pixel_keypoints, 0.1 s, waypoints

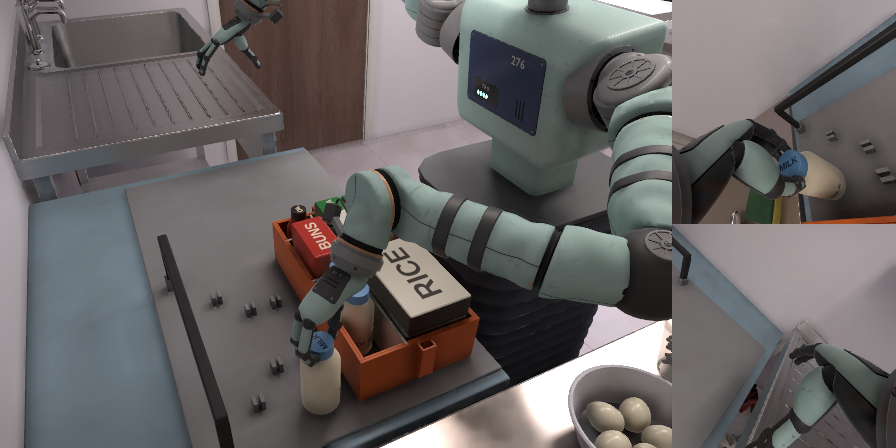R -234 -340 1149, 0 81 58, -94 19 -27, 81, tips 13 -22 96, 18 101 97, 3 101 98. L -20 153 662, 0 81 59, 65 -45 62, 29, tips 13 -17 104, 18 -59 105, 3 -58 105. Base. Camera 649, 0 -81 -59

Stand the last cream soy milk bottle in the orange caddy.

R388186501417267500372274501t500501501i500499500m500500500 L482489426492600428474623439t502480495i499513496m501505498 B500501500
